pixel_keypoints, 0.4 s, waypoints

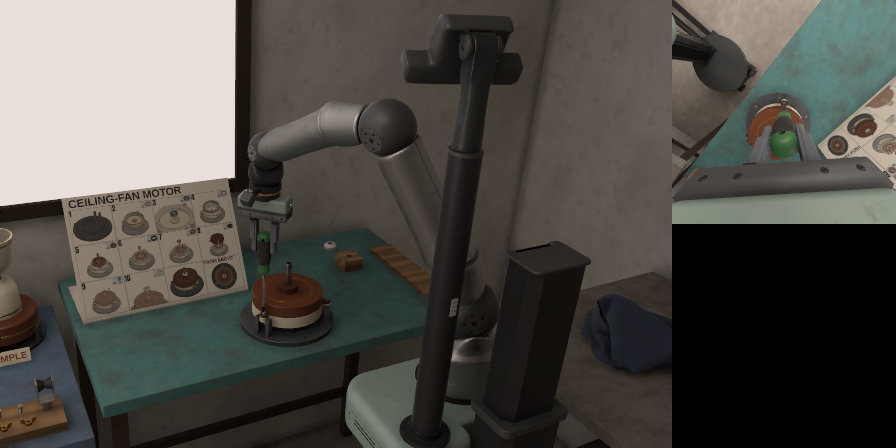R -159 48 1581, -6 91 41, -96 -16 21, 32. Camera 1748, 6 -91 -41

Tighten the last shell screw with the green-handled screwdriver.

R430460503433533508424535497
